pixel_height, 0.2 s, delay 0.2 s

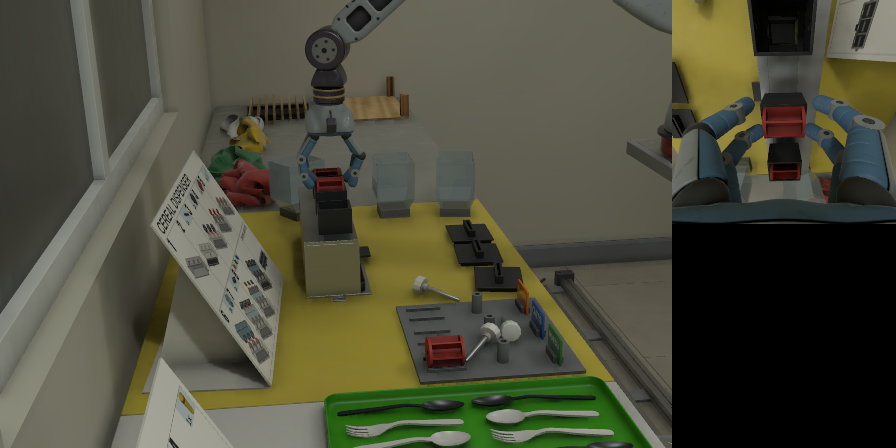R -29 467 1625, -2 100 0, -100 -2 -8, 64, tips 18 -40 146, 18 40 146, -18 32 146, -18 -32 146. Base. Camera 649, -1 33 95, 100 4 0

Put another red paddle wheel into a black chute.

R330182172500500500501t500500500i500500500m500488498r500511498 B500500500
